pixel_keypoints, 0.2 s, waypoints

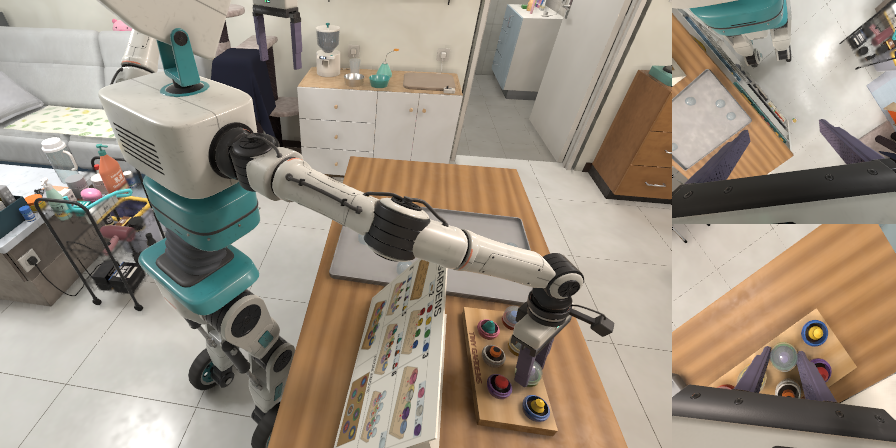R 403 305 776, 10 84 54, -80 39 -46, 49. L -162 -476 1083, 1 78 63, -77 -40 50, 128. Base. Camera 781, 0 -78 -63

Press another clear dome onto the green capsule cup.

R701664512696711507682733516 L441185499428248499463262499 B500500500
